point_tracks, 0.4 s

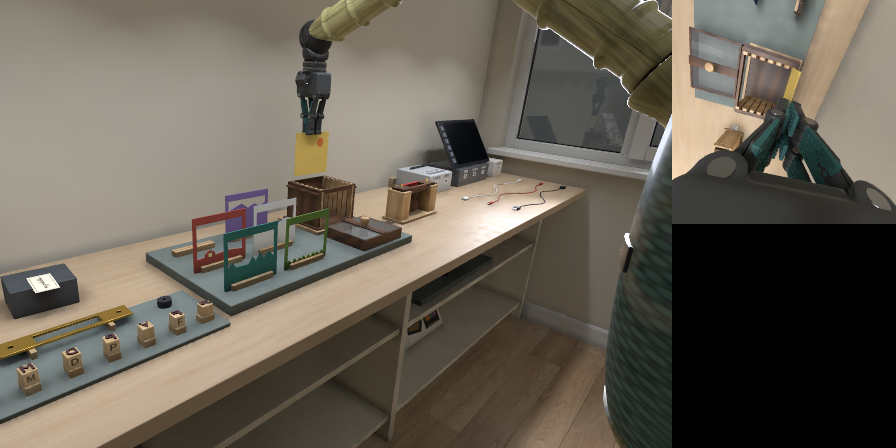R -66 -263 1217, -6 94 33, -74 -26 61, 1. Camera 424, 7 -95 -32
0: (312.9, 81.7, 1.177)
1: (313.7, 127.9, 1.210)
2: (308.2, 126.9, 1.223)

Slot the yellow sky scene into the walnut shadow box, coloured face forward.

0: (313.4, 87.6, 1.182)
1: (314.0, 133.3, 1.215)
2: (308.8, 132.3, 1.228)
